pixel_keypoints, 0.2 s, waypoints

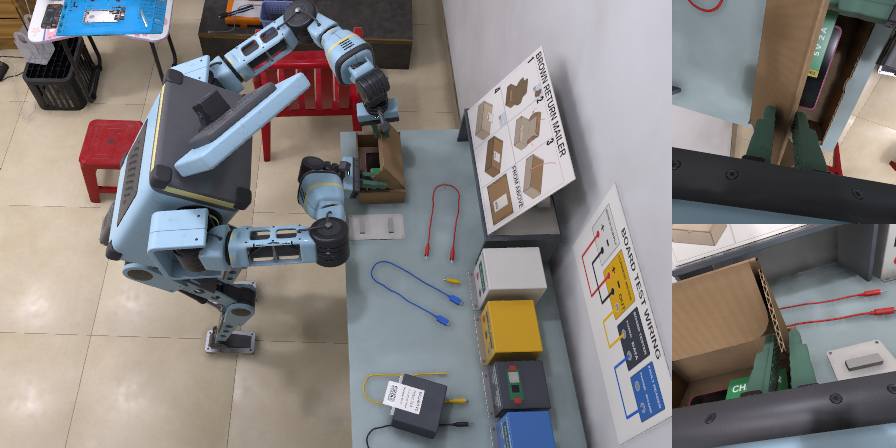R 133 -121 1895, 97 12 20, -1 88 -48, 12. L 133 -262 1901, 18 48 86, -98 11 15, 19. Base. Camera 1679, 0 -50 -87

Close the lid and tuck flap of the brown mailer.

R505428500545427501545445499 L540325501539365500550363501 B500500500
